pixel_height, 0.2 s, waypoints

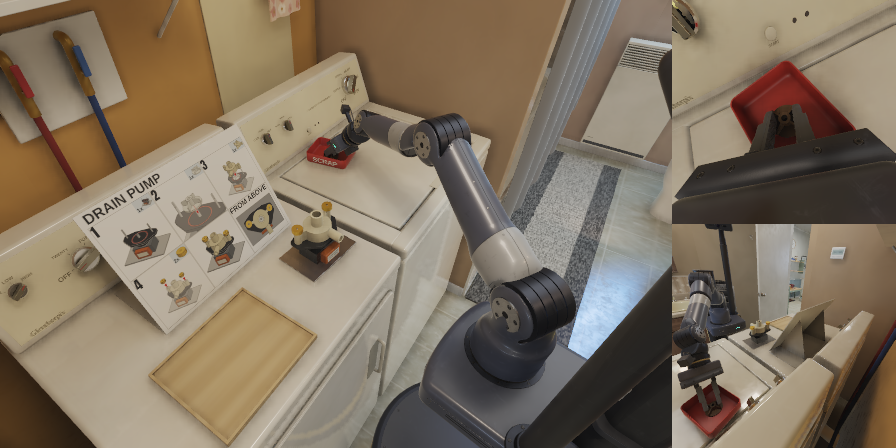R -17 726 1125, -49 71 51, 72 -1 70, 26. Camera 757, 0 69 73, 100 0 0

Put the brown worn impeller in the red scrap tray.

R331148035
